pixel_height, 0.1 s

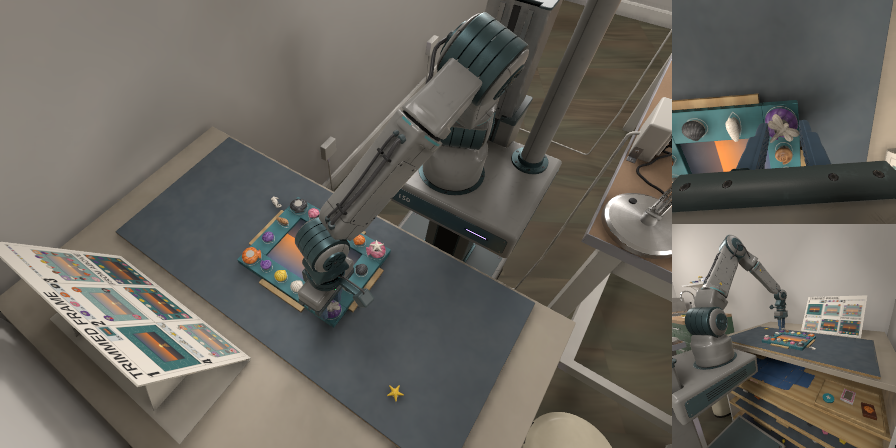R -46 801 369, 0 100 0, -58 -1 -81, 34. Base. Camera 864, -3 82 58, 100 4 0

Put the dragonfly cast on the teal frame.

R328305058500500500498 B500500500
